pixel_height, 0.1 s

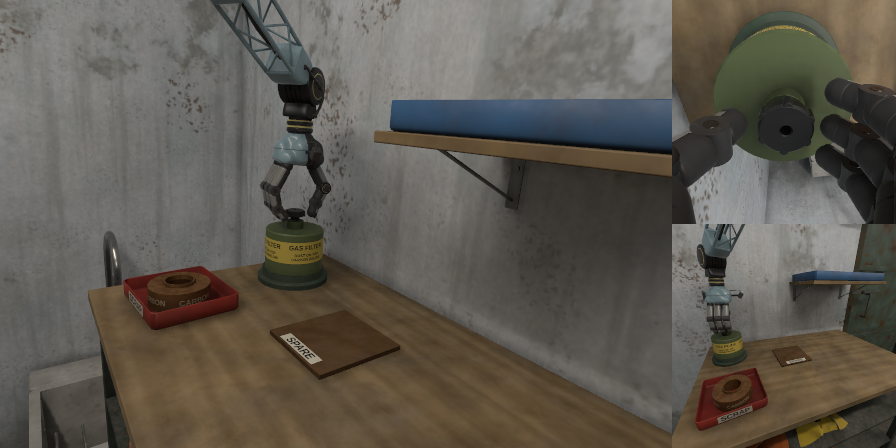R -81 207 966, 0 100 -1, -90 -1 -43, 58, tips 0 -41 176, 30 39 178, 0 40 178, -30 39 178. Camera 379, 2 24 97, 100 -6 0

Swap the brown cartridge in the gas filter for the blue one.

R295208171500500500491t500506500i500494500m500494500r500495500
